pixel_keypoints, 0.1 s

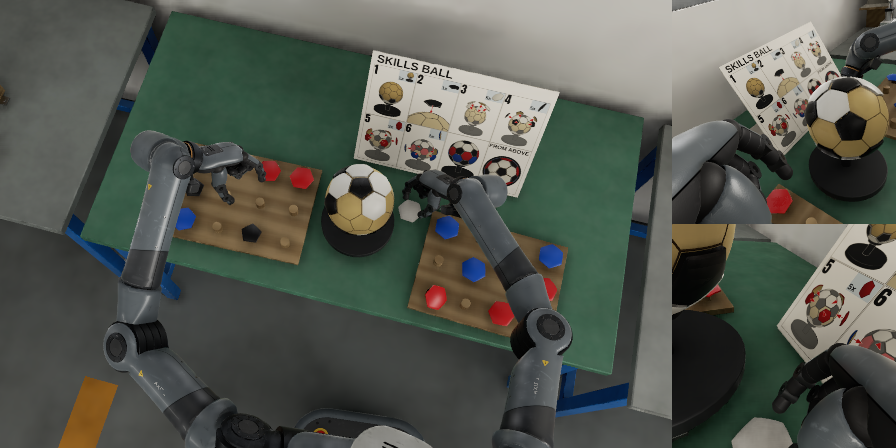R 194 -50 1623, -35 52 78, -47 -82 33, 25, tips 17 18 123, 26 74 125, 6 44 75, -13 40 67. L -191 -79 1388, 28 58 77, -72 65 -23, 41, tips 17 -7 123, 27 -85 125, 6 -44 75, -13 -40 67. Base. Camera 2334, 0 -33 -95

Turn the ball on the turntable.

R598429504581484503570459505t500500500i500500500m500500500r500500500 L384385500398455500418429499t500500500i500500500m500500499r500499500 B500500500
